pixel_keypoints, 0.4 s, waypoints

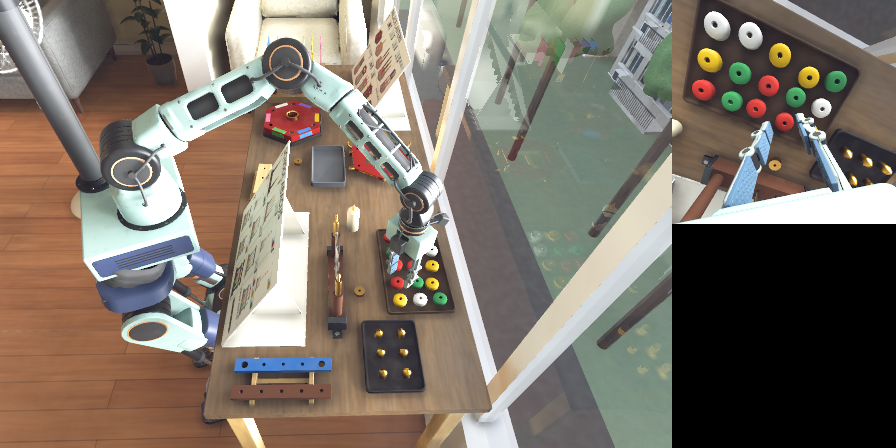R 162 122 1047, -3 66 75, 65 58 -49, 43. Base. Camera 921, 2 -66 -75

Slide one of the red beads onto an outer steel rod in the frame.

R569536519
